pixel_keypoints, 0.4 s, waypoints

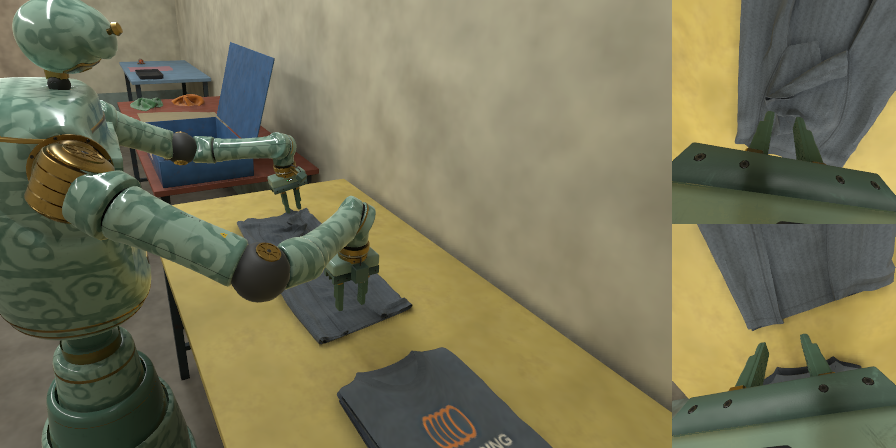R 32 174 1029, -2 89 45, 89 -19 41, 45. L -138 -54 1470, 13 85 52, -88 33 -33, 28. Base. Camera 726, 4 -89 -45

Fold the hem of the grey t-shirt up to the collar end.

R513543492499618492524607493 L448424495446478493459472494 B500500500
